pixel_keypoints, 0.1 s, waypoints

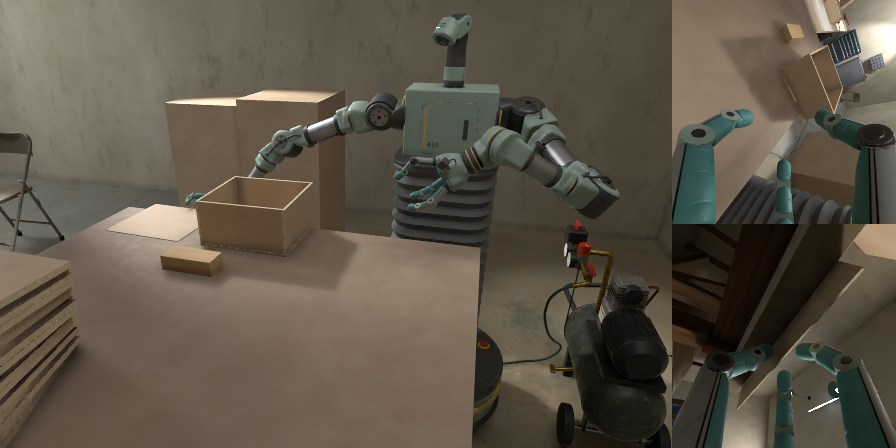R -474 -55 1561, -50 18 -85, 8 -96 -25, 31, tips 0 -22 146, 21 12 147, -21 12 146. L 183 -78 1160, -83 42 37, -52 -82 -23, 78, tips 0 47 147, 41 -23 147, -41 -24 147. Camera 570, -1 -92 -39

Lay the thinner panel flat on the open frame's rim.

R381468496356484495356466497t500505500i496497500m504498500 L616417500562428502581473500i500500500m500500500
